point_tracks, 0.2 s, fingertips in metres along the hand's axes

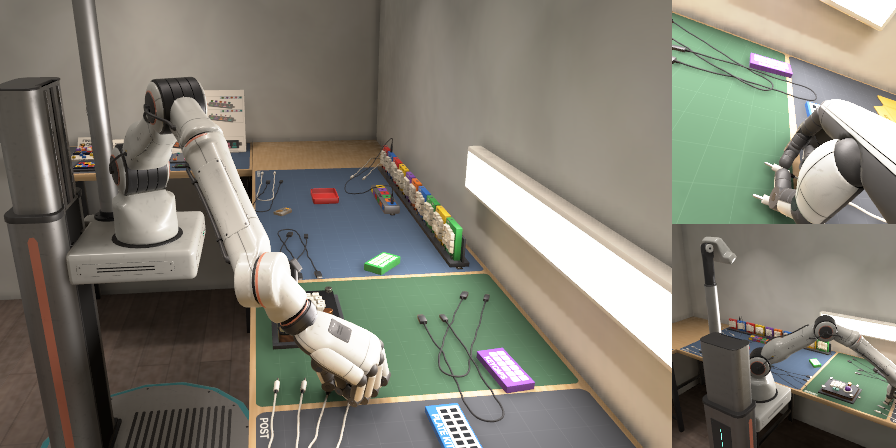R 30 304 1073, 4 85 53, 98 8 -19, 0, tips 25 53 155, 26 76 157, 9 62 95, -14 58 85, -30 57 77. Base. Camera 659, 1 -94 -35
0: (350.3, 343.2, 1.010)
1: (346.5, 392.2, 1.075)
2: (357.5, 393.6, 1.071)
3 thumb: (0.025, 0.053, 0.155)
4 index: (0.026, 0.076, 0.157)
5 middle: (0.009, 0.062, 0.095)
6 ring: (-0.014, 0.058, 0.085)
7 little: (-0.030, 0.057, 0.077)
base: (0.000, 0.000, 0.000)

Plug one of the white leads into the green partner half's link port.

0: (350.4, 337.5, 1.005)
1: (346.8, 387.0, 1.071)
2: (357.9, 388.4, 1.067)
3 thumb: (0.026, 0.061, 0.152)
4 index: (0.028, 0.069, 0.153)
5 middle: (0.009, 0.062, 0.097)
6 ring: (-0.015, 0.058, 0.086)
7 little: (-0.030, 0.057, 0.079)
